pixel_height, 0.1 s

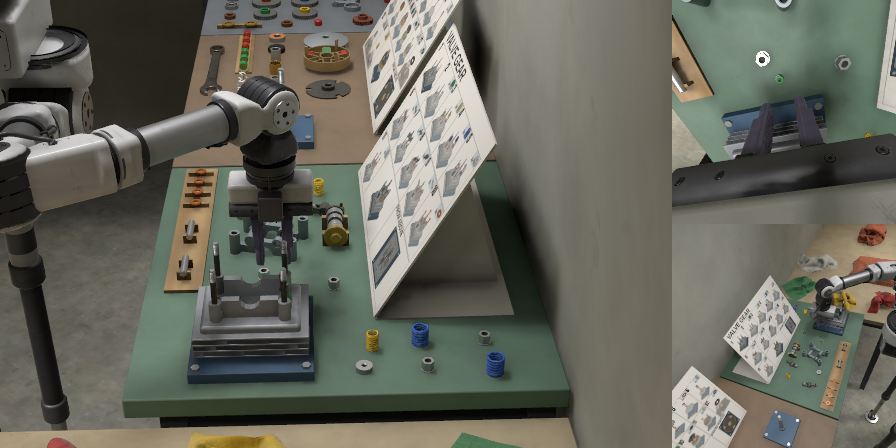R -95 819 1292, 0 100 -1, 100 0 3, 25. Base. Camera 890, -1 51 86, 100 1 0

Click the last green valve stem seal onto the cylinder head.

R272270035500500500500 B500500500
